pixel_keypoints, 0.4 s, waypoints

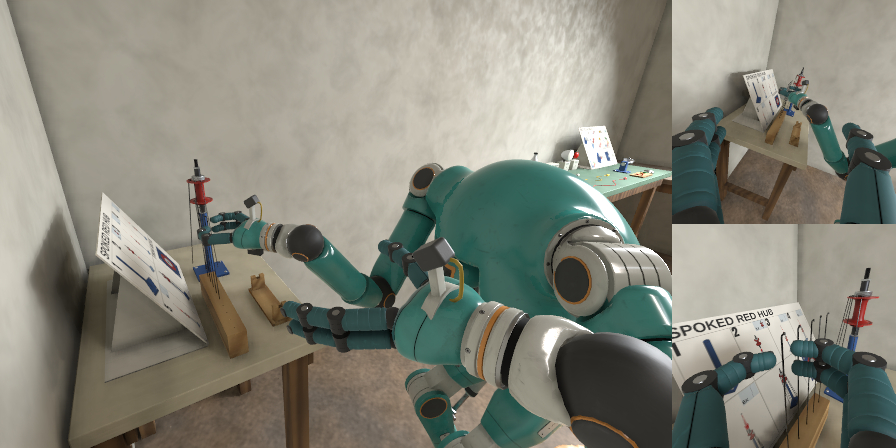R -281 5 720, -94 -14 30, 33 -36 87, 14, tips 0 -16 129, 12 14 130, -12 15 131. L 14 63 370, -68 -18 71, 70 -44 56, 126, tips 0 75 145, 12 -74 147, -12 -74 147. Base. Camera 525, 2 -93 -37

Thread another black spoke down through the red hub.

R419514499368505507375499494t500506500i500496500m500494500 L609645500 B500500500
